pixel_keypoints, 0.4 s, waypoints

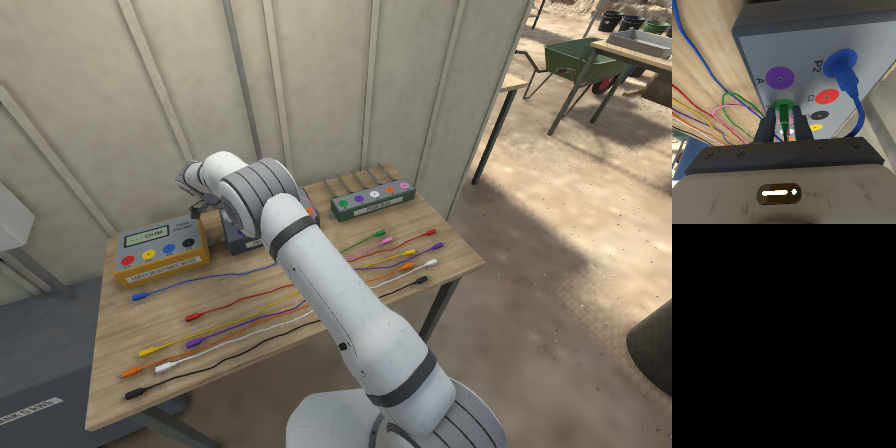R -241 -9 905, 45 46 77, -40 -66 63, 24. Base. Camera 732, 0 -69 -72

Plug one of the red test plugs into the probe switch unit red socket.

R368414385406461388401450394 B500500500
